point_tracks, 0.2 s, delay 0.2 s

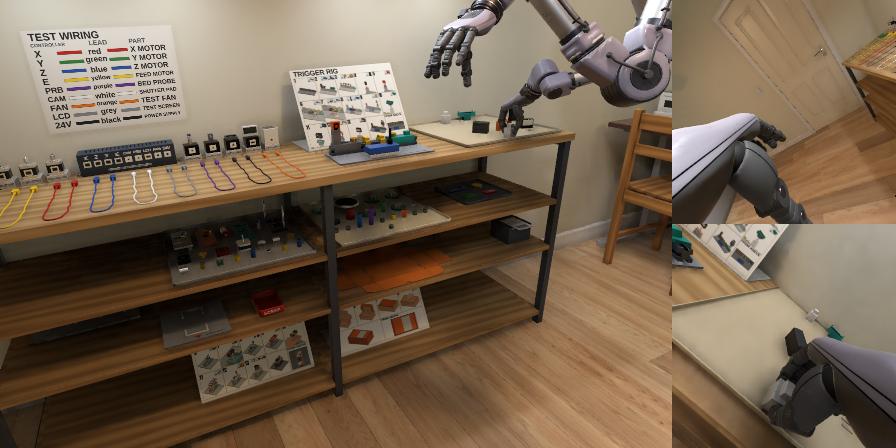R 622 -336 1602, 5 92 39, -49 -32 81, 25, tips 15 26 124, 22 66 125, 5 66 125, -11 40 64, -27 38 58. L 235 -301 914, -11 97 20, 77 -4 64, 96, tips 15 12 123, 26 -105 124, 5 -106 125, -16 -106 122, -40 -102 103. Base. Camera 1236, -5 -92 -39
0: (512.5, 94.4, 1.555)
1: (513.9, 130.0, 1.584)
2: (503.8, 128.1, 1.620)
3: (0.015, 0.026, 0.124)
4: (0.022, 0.066, 0.125)
5: (0.005, 0.066, 0.125)
6: (-0.011, 0.040, 0.064)
7: (-0.027, 0.038, 0.058)
10: (460.0, 13.1, 0.890)
11: (466.3, 80.4, 0.952)
12: (432.1, 70.8, 0.877)
13: (0.015, 0.012, 0.123)
14: (0.026, -0.105, 0.124)
15: (0.005, -0.106, 0.125)
16: (-0.016, -0.106, 0.122)
17: (-0.040, -0.102, 0.103)
base: (0.000, 0.000, 0.000)

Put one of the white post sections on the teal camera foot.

0: (502.7, 87.1, 1.541)
1: (502.9, 122.7, 1.578)
2: (495.6, 121.7, 1.599)
3: (0.018, 0.055, 0.113)
4: (0.021, 0.051, 0.120)
5: (0.005, 0.053, 0.120)
6: (-0.011, 0.040, 0.059)
7: (-0.027, 0.038, 0.054)
10: (459.9, 13.1, 0.890)
11: (466.3, 80.4, 0.952)
12: (432.1, 70.8, 0.877)
